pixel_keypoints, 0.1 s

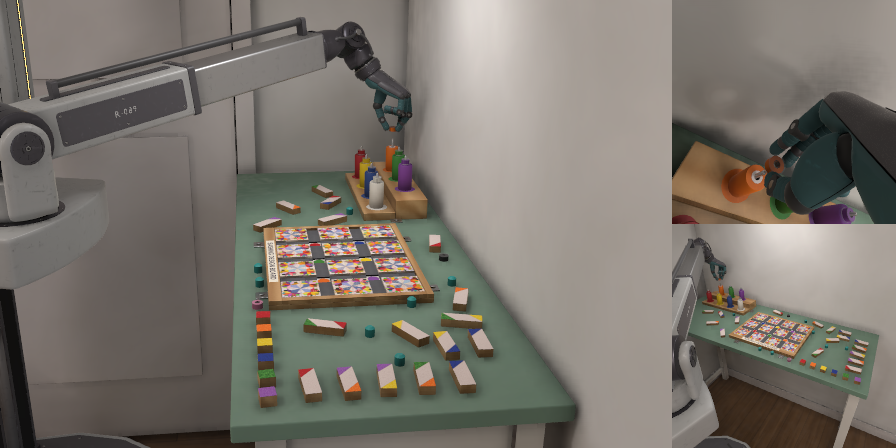R 137 -238 1859, 0 94 33, 100 2 -6, 15, tips 15 32 122, 24 63 123, 6 60 123, -9 31 77, -18 32 69. Base. Camera 557, 0 -94 -34

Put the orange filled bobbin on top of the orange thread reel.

R557279500550354500562354500t500503499i500500500m500498499r500500499l501500500 B500500500
